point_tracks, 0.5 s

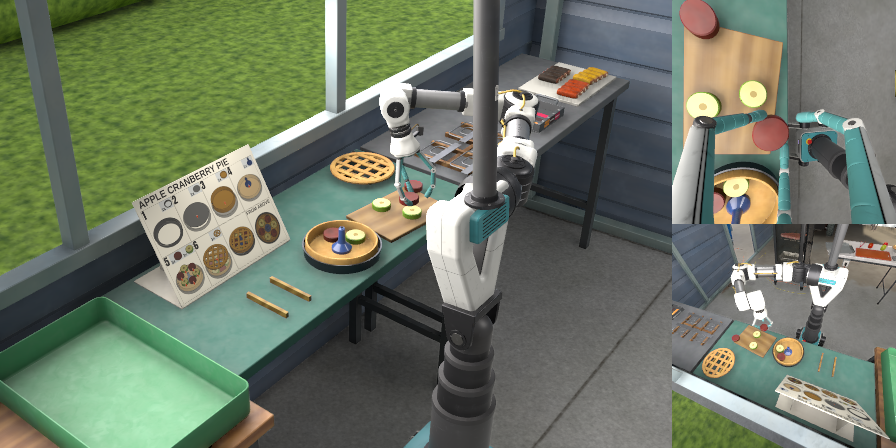R 234 -81 2472, 26 84 48, 35 38 -85, 54, tips 0 -36 199, 24 14 198, -31 19 200. Base. Camera 1355, 0 -85 -53
0: (406.8, 158.6, 2.414)
1: (410.4, 190.4, 2.504)
2: (421.5, 199.5, 2.441)
3: (0.000, -0.036, 0.199)
4: (0.024, 0.014, 0.198)
5: (-0.031, 0.019, 0.200)
base: (0.000, 0.000, 0.000)

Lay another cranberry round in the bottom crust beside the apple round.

0: (374.0, 175.8, 2.332)
1: (379.9, 209.0, 2.415)
2: (388.4, 216.8, 2.365)
3: (0.000, -0.031, 0.198)
4: (0.025, 0.014, 0.198)
5: (-0.025, 0.012, 0.198)
